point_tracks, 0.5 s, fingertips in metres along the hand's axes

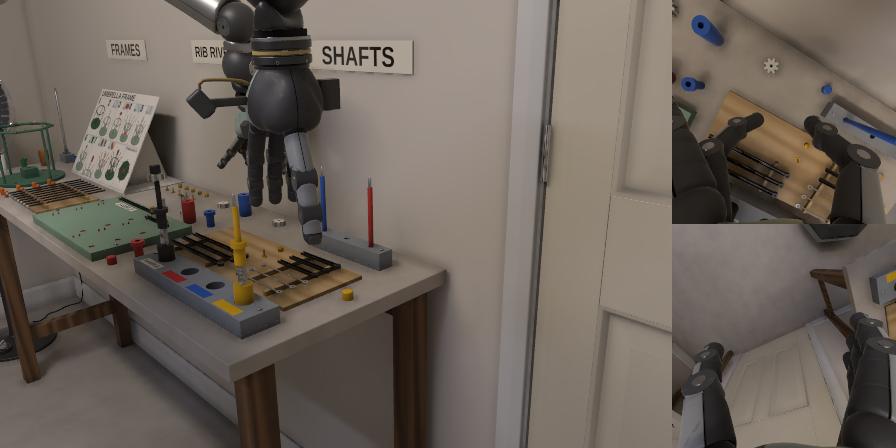R -48 -18 662, 4 95 32, -33 -29 90, 126, tips 0 -75 145, 23 74 147, 0 74 147, -23 74 147. L -145 -124 1333, 15 78 61, 93 10 -36, 42, tips 0 31 145, 23 -102 129, 0 -29 147, -23 -103 129. Base. Camera 465, -4 -95 -32
0: (283.4, 92.4, 0.624)
1: (310.6, 226.2, 0.596)
2: (273.8, 189.9, 0.728)
3 thumb: (0.000, -0.075, 0.145)
4 index: (0.023, 0.074, 0.147)
5 middle: (0.000, 0.074, 0.147)
6 ring: (-0.023, 0.074, 0.147)
10: (254.8, 116.0, 1.261)
11: (280.4, 166.4, 1.322)
12: (254.9, 164.4, 1.345)
13 thumb: (0.000, 0.031, 0.145)
14 index: (0.023, -0.102, 0.129)
15 middle: (0.000, -0.029, 0.147)
16 ring: (-0.023, -0.103, 0.129)
base: (0.000, 0.000, 0.000)

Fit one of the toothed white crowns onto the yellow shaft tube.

0: (283.4, 92.7, 0.624)
1: (310.7, 226.6, 0.596)
2: (273.9, 190.2, 0.728)
10: (263.6, 148.4, 1.365)
11: (287.2, 192.4, 1.431)
12: (262.6, 191.0, 1.450)
14 index: (0.023, -0.102, 0.130)
15 middle: (0.000, -0.028, 0.147)
16 ring: (-0.023, -0.102, 0.130)
